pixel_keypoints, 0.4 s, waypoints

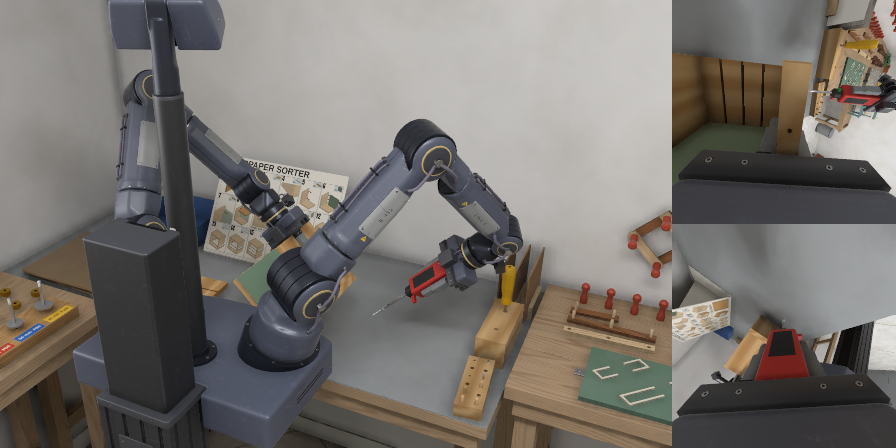R 203 131 1609, -66 49 57, 11 82 -57, 42. L -60 83 1701, 63 77 5, 65 -50 -57, 15. Base. Camera 1019, 0 -90 -43

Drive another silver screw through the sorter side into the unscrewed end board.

R617570526571567520566592520 L409498529449535518446543513 B500499500
